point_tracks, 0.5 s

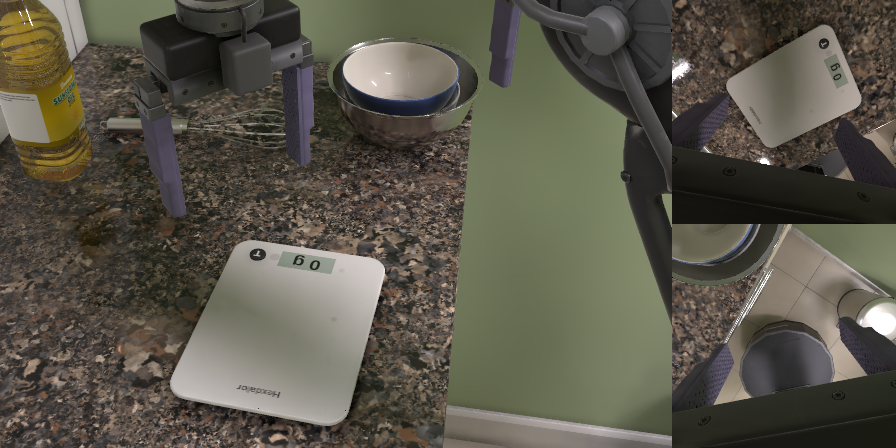R 229 -187 895, 1 76 65, 82 -38 43, 110. L -83 -44 677, 1 76 65, 82 -38 43, 110. Camera 609, -1 -76 -65
0: (557.6, -48.8, 0.817)
1: (496.6, 73.5, 0.867)
2: (579.1, 40.2, 0.922)
10: (222.7, 42.6, 0.599)
11: (301.0, 145.3, 0.705)
12: (167.1, 198.8, 0.649)

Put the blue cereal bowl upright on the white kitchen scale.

0: (552.2, -53.9, 0.828)
1: (500.8, 58.8, 0.889)
2: (559.0, 42.7, 0.923)
10: (203.1, 61.7, 0.577)
11: (286.9, 164.8, 0.683)
12: (147.0, 221.9, 0.627)
